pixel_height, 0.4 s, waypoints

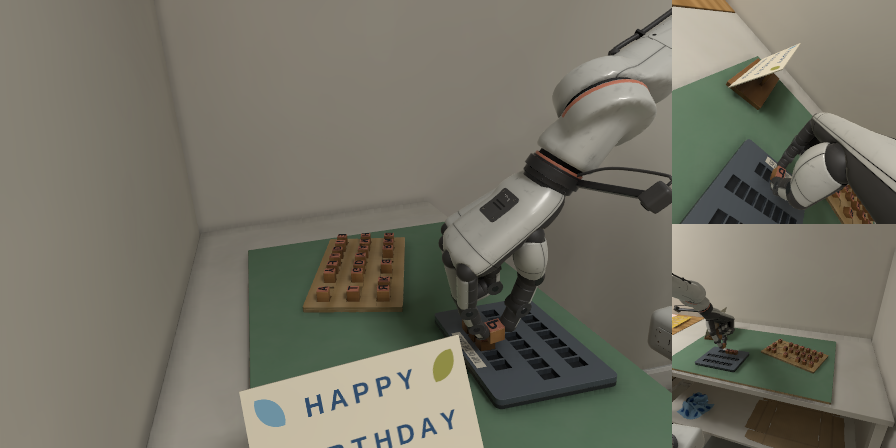R 173 352 552, 7 98 20, -98 10 -17, 5, tips 21 46 176, 22 82 178, 9 63 89, -14 60 80, -31 59 72. Base. Camera 431, -3 34 94, 100 9 0

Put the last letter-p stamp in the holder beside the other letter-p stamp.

R492332066499502502495t502520494i503481493m500499500r500500500l501500500 B500500500
